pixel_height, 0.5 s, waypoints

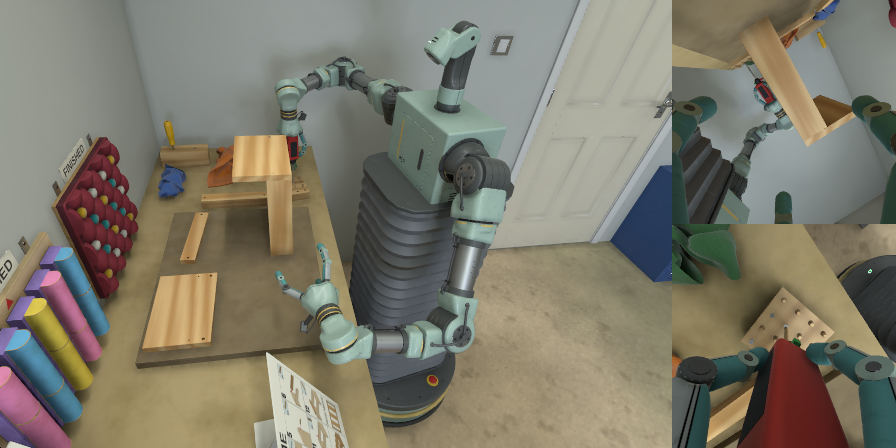R -127 733 1328, 4 100 4, 50 2 -86, 38, tips 0 -23 146, 26 15 146, -25 13 146. L -32 729 713, -37 3 93, -93 -1 -37, 128, tips 0 72 146, 62 -36 147, -62 -37 147. Base. Camera 900, 4 63 78, 100 -6 0

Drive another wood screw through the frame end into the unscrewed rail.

R290152169500500500485t500537476i455474464m543476465 L306268171500500500501i501499500m500500500 B500500500
